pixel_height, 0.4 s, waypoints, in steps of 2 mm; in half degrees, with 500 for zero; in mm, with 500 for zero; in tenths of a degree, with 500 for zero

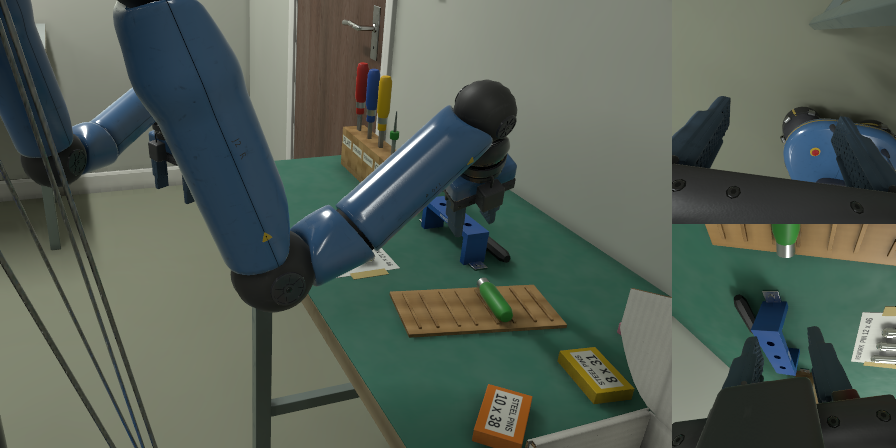R 223 418 906, 13 87 48, -90 30 -30, 44. L -310 571 1319, 3 100 3, 73 0 -68, 94. Base. Camera 1347, 2 43 90, 100 -5 0

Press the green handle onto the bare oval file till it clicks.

R497262446501519530500 L175188388 B500500500
